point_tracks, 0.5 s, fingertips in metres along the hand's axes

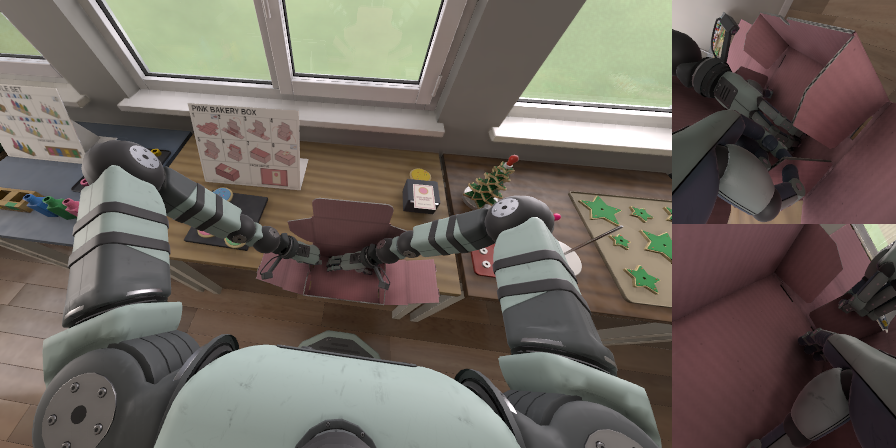R 45 164 764, -1 51 86, -99 -10 5, 81, tips 12 -31 89, 18 110 90, 3 110 91, -11 111 88. L -80 125 725, 2 38 93, -100 -8 5, 0, tips 14 -31 91, 16 -42 91, 6 -37 53, -8 -36 47. Base. Head 7 58. Camera 734, 0 -53 -85
0: (350.9, 257.9, 0.661)
1: (363.0, 272.8, 0.762)
2: (333.6, 269.5, 0.767)
3 thumb: (0.012, -0.031, 0.089)
4 index: (0.018, 0.110, 0.090)
5 middle: (0.003, 0.110, 0.091)
6 ring: (-0.011, 0.111, 0.088)
10: (305.1, 252.1, 0.614)
11: (307.3, 261.3, 0.725)
12: (313.4, 261.8, 0.724)
13 thumb: (0.014, -0.031, 0.091)
14 index: (0.016, -0.042, 0.091)
15 middle: (0.006, -0.037, 0.053)
16 ring: (-0.008, -0.036, 0.047)
base: (0.000, 0.000, 0.000)
head: (0.125, 1.013)

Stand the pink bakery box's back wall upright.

0: (355.4, 255.7, 0.645)
1: (369.1, 271.3, 0.743)
2: (338.9, 268.4, 0.752)
3 thumb: (0.009, -0.032, 0.088)
4 index: (0.017, 0.110, 0.090)
5 middle: (0.001, 0.101, 0.097)
10: (305.0, 252.8, 0.615)
11: (307.1, 262.1, 0.727)
12: (313.2, 262.7, 0.726)
13 thumb: (0.017, -0.044, 0.083)
14 index: (0.019, -0.030, 0.082)
15 middle: (0.006, -0.038, 0.053)
16 ring: (-0.008, -0.035, 0.048)
